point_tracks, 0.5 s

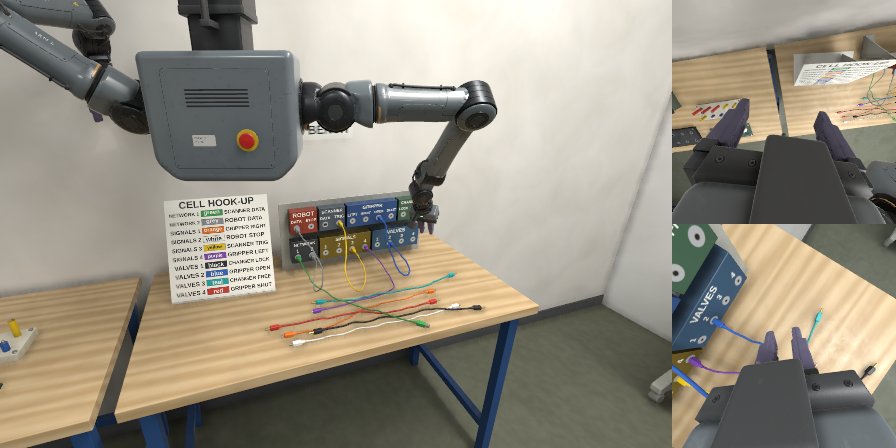R 346 20 1310, 29 62 73, 87 14 -47, 24. L -681 -329 1059, 2 88 47, 100 -2 -1, 94. Base. Camera 714, 0 -93 -38
0: (422.4, 207.8, 1.223)
1: (420.2, 227.5, 1.321)
2: (431.6, 229.2, 1.300)
10: (100.8, 74.0, 1.003)
11: (132.4, 115.9, 1.058)
12: (95.6, 116.7, 1.060)
base: (0.000, 0.000, 0.000)

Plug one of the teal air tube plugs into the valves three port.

0: (438.6, 230.6, 1.256)
1: (439.8, 248.6, 1.348)
2: (450.0, 252.3, 1.318)
10: (100.7, 74.0, 1.003)
11: (132.3, 115.9, 1.058)
12: (95.6, 116.7, 1.060)
